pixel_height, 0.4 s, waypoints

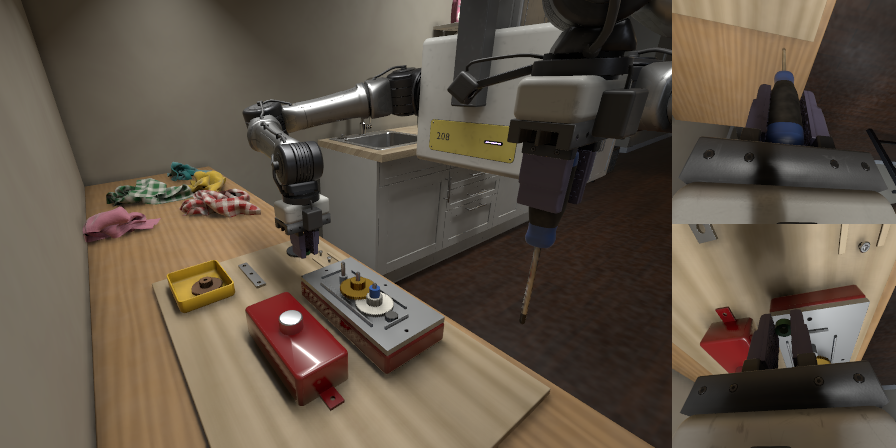R -72 315 612, 0 100 0, 82 0 57, 17. L 205 110 318, 0 100 0, 82 0 57, 29. Base. Camera 427, -1 40 92, 100 3 0

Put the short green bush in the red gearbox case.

R337248139500500500484 L551190318500500500472 B500500500
